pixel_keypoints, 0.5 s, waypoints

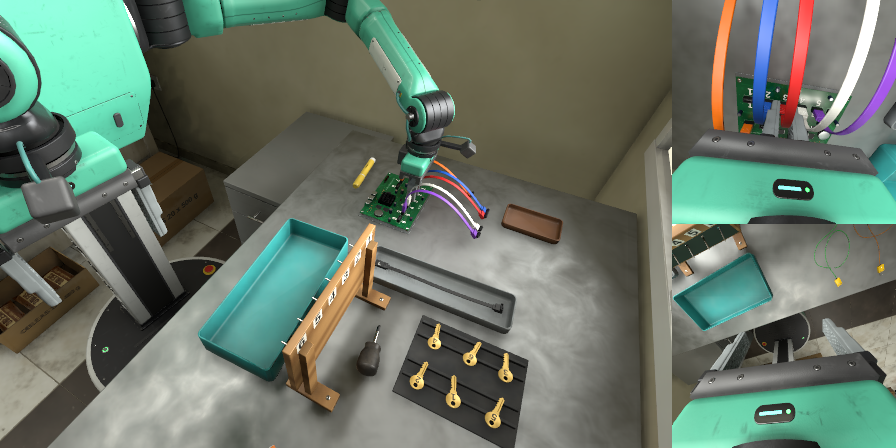R -248 34 393, 0 69 72, -63 56 -54, 110. L 181 -73 858, 0 69 73, -49 63 -60, 13. Base. Camera 601, 0 -69 -72

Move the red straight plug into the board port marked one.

R206411500323496500206604499 L585367470575438477578431469 B500500500
